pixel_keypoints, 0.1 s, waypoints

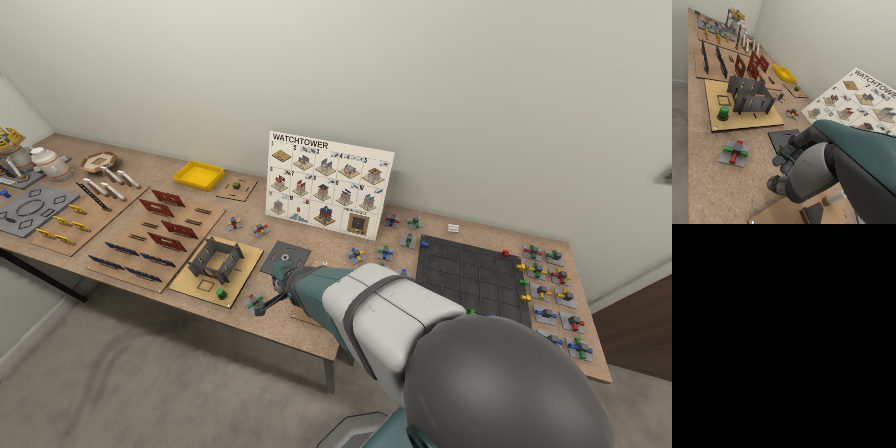R -144 176 688, -19 68 71, -34 -72 60, 13, tips 15 33 124, 24 61 126, 7 61 126. Base. Head 52 50. Camera 732, 0 -64 -77

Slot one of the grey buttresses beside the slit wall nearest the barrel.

R447560501446607501443590501t500500500i500500500m500500499 B391513358 E499500
